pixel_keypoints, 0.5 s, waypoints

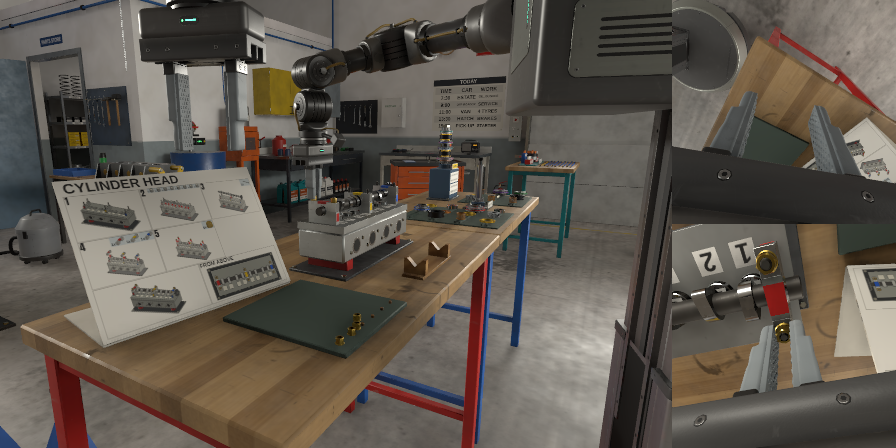R -55 -75 1085, 0 98 21, -51 18 -84, 12. L -129 -87 445, 0 98 20, -97 -5 23, 48. Base. Camera 343, 0 -98 -21

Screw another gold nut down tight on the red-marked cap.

R475380500482451506472456494 L365182500
